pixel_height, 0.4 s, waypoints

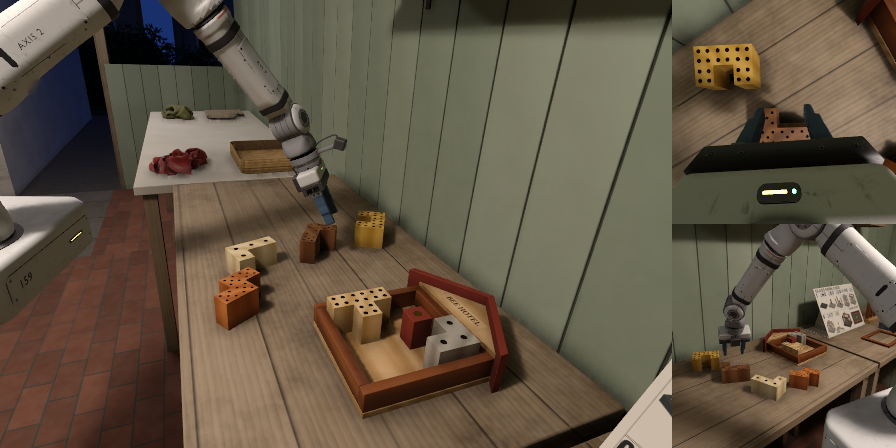R 2 354 868, 42 90 -4, -9 0 -100, 55. Camera 459, 2 40 92, 100 -4 0

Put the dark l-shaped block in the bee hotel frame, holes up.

R327216084500505501500
